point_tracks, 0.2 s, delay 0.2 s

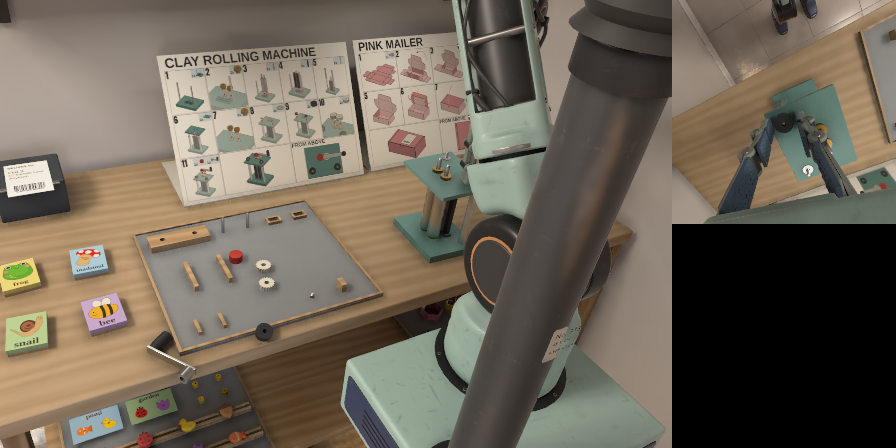R 262 -96 1090, -9 82 57, -95 9 -28, 35. Base. Camera 698, 9 -82 -57
0: (494.2, 109.5, 1.021)
1: (491.7, 169.4, 1.098)
2: (465.0, 171.4, 1.082)
base: (0.000, 0.000, 0.000)

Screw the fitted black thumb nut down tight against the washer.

0: (493.8, 110.0, 1.020)
1: (480.9, 164.3, 1.110)
2: (475.2, 177.6, 1.067)
